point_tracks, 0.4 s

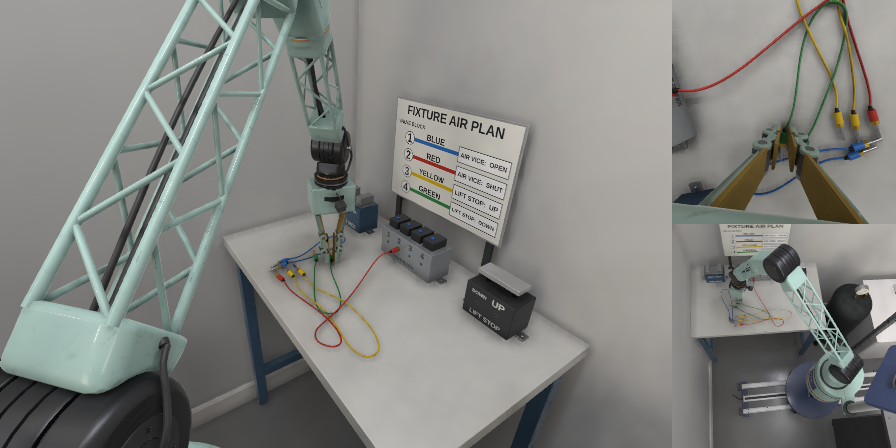R -15 92 1130, -1 86 51, -98 11 -19, 13. Camera 1485, 0 -88 -48
0: (330.1, 219.2, 1.068)
1: (335.4, 253.1, 1.133)
2: (324.8, 254.4, 1.127)

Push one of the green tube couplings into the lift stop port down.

0: (330.4, 216.6, 1.063)
1: (334.8, 250.8, 1.127)
2: (326.0, 251.9, 1.122)
